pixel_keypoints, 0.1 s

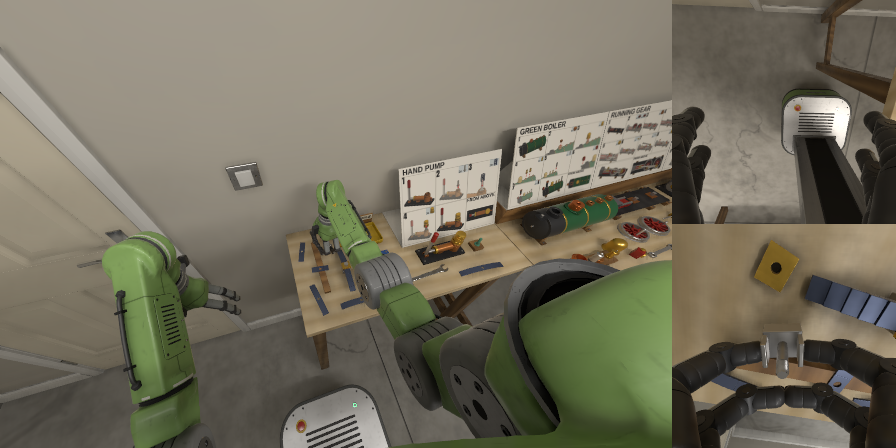R -47 88 884, -13 69 71, 54 65 -53, 23, tips 18 -20 131, 18 19 131, -18 7 125, -18 -7 125. L -321 219 593, 0 64 77, 95 -23 19, 126, tips 18 74 147, 18 -74 147, -18 -74 147, -18 74 147. Base. Camera 775, 0 -64 -77

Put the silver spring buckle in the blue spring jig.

R502498468495528468499537476t500511495i500482492m500496497r500504497 L345601499400618499337645499 B500500500
